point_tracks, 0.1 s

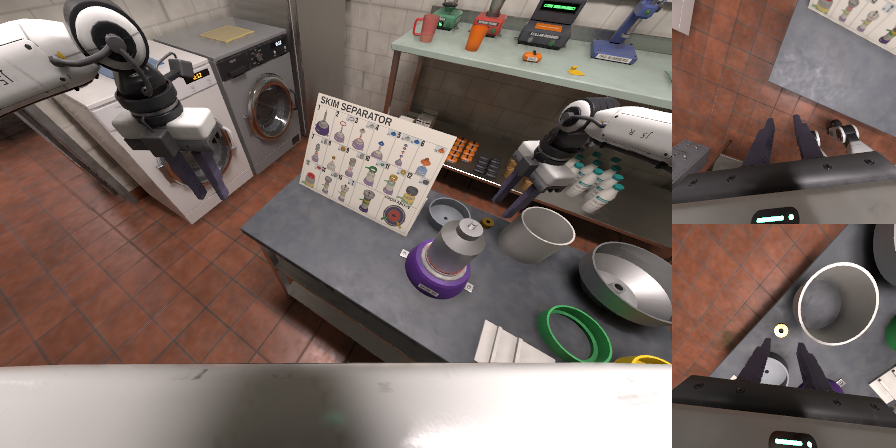R 473 -52 632, -1 59 81, 5 81 -59, 48. L -258 -66 465, 0 57 82, 100 2 -1, 35. Base. Camera 589, 0 -58 -81
0: (533.3, 171.8, 0.535)
1: (496.9, 195.7, 0.652)
2: (508.6, 214.2, 0.612)
10: (177.6, 140.4, 0.366)
11: (223.9, 191.4, 0.464)
12: (197.4, 190.8, 0.465)
base: (0.000, 0.000, 0.000)

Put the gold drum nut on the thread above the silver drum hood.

0: (524.0, 181.7, 0.569)
1: (492.1, 202.7, 0.686)
2: (501.3, 220.6, 0.646)
10: (177.6, 140.4, 0.366)
11: (224.0, 191.4, 0.464)
12: (197.4, 190.8, 0.465)
